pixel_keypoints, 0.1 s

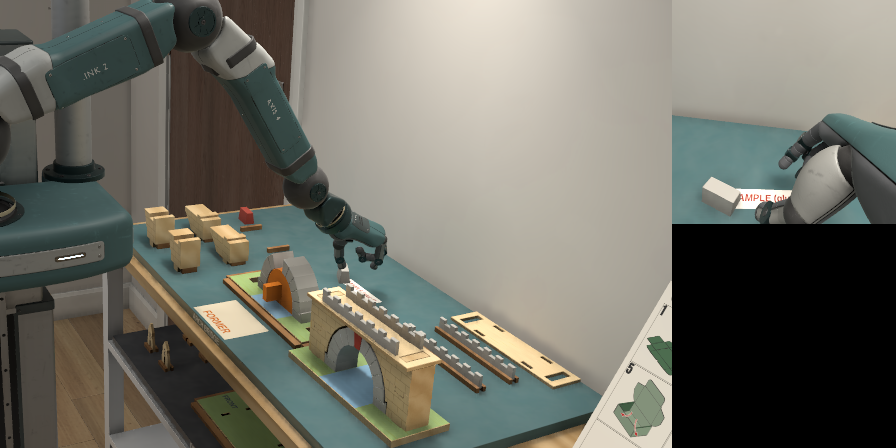R 41 71 1712, -10 68 72, 99 3 11, 27, tips 15 18 124, 16 76 125, 7 44 74. Base. Camera 732, 7 -94 -35

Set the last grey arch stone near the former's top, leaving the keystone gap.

R529488501507555501535556501t500500500i500500500m500500500 B476500500
